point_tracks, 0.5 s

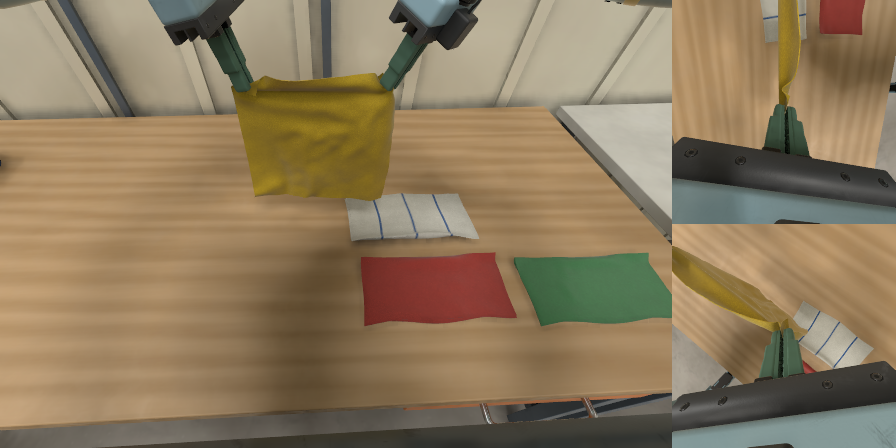R 79 -205 432, -40 48 78, 63 -47 61, 2. L -130 -200 424, 25 60 76, -19 80 -57, 2. Base. Head -3 50. Camera 1323, 0 -64 -77
0: (450.2, -14.2, 0.338)
1: (386.9, 79.2, 0.425)
2: (395.0, 76.4, 0.439)
10: (188.1, -27.1, 0.333)
11: (237.9, 83.1, 0.417)
12: (243.8, 74.7, 0.430)
base: (0.000, 0.000, 0.000)
head: (-0.050, 0.881)

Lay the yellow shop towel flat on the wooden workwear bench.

0: (450.3, -14.2, 0.339)
1: (387.7, 79.0, 0.427)
2: (395.0, 76.4, 0.439)
10: (188.1, -27.0, 0.334)
11: (237.7, 82.8, 0.419)
12: (243.2, 74.9, 0.431)
base: (-0.007, 0.078, 0.000)
